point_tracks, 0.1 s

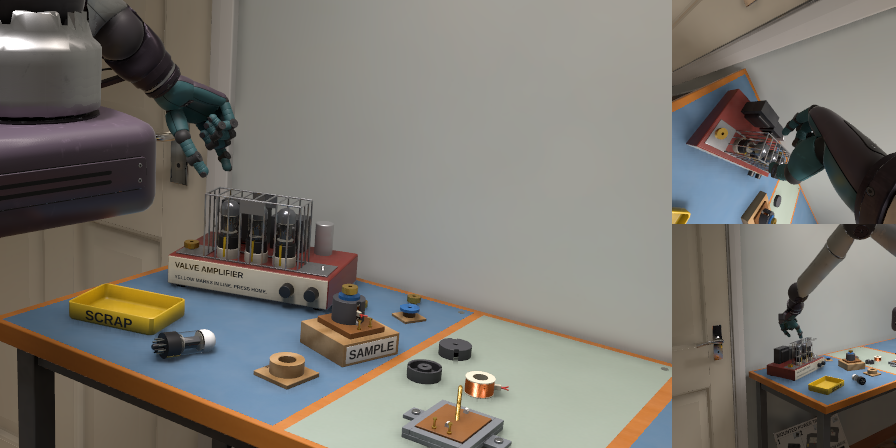R -178 -86 1399, 41 91 -1, 42 -17 89, 32, tips 15 14 124, 15 79 125, 6 44 74, -10 40 66, -21 39 60. Camera 473, 7 -96 -26
0: (179.1, 89.3, 1.401)
1: (203.3, 166.3, 1.376)
2: (222.2, 162.0, 1.422)
3: (0.015, 0.014, 0.124)
4: (0.015, 0.079, 0.125)
5: (0.006, 0.044, 0.074)
6: (-0.010, 0.040, 0.066)
7: (-0.021, 0.039, 0.060)

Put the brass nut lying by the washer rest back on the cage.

0: (222.2, 79.6, 1.376)
1: (236.8, 162.4, 1.361)
2: (252.3, 158.7, 1.409)
3: (0.014, 0.014, 0.124)
5: (0.006, 0.044, 0.073)
